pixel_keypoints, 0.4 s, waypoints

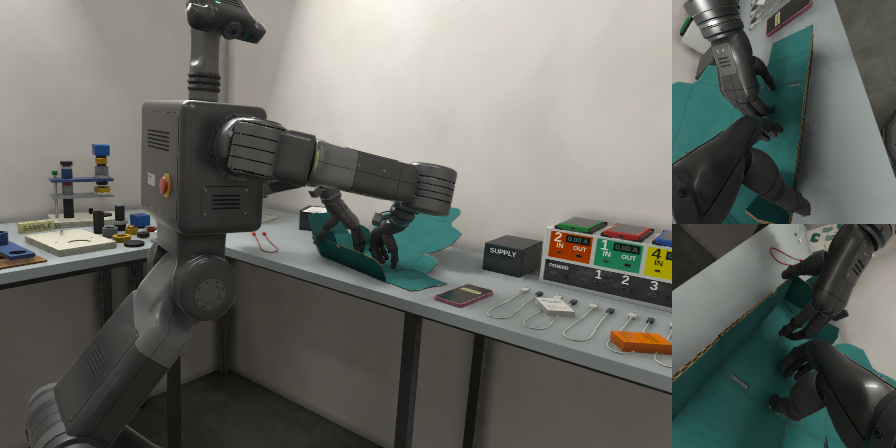R 139 105 1447, 16 93 33, -63 -16 76, 37, tips 15 21 124, 21 73 125, 4 73 125, -12 73 122, -28 75 109. L 5 68 1488, -25 90 36, -94 -31 13, 96, tips 17 15 122, 21 -106 124, 4 -106 125, -13 -106 122, -28 -104 102. Base. Camera 395, 5 -98 -19

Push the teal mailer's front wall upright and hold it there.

R542500502556565498540557502t500500500i501510502m500500500r500500500l500501500 L522482510490525509524548512t497494502i500500500m500500500r500501500l500500500 B500500500
